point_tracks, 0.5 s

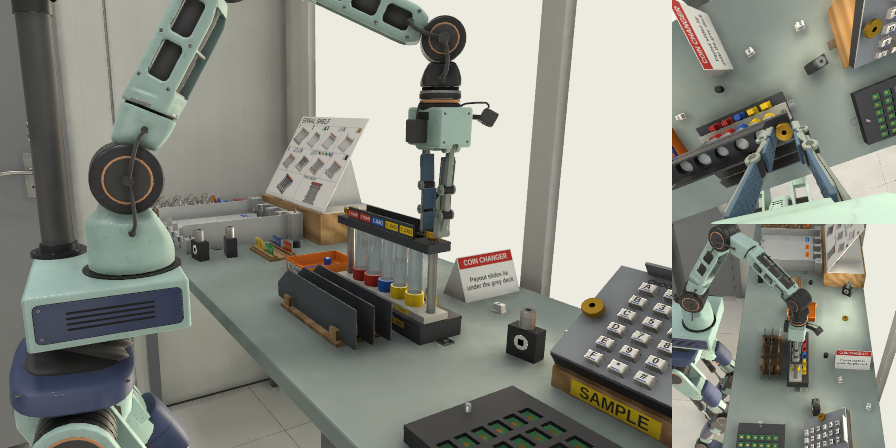R 161 -4 866, 0 98 22, 38 20 -90, 28. Base. Camera 383, 0 -98 -21
0: (436.9, 146.3, 0.840)
1: (425.8, 217.6, 0.888)
2: (442.0, 223.5, 0.844)
base: (0.000, 0.000, 0.000)

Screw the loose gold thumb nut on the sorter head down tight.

0: (437.0, 146.0, 0.839)
1: (423.4, 216.6, 0.894)
2: (445.0, 224.2, 0.837)
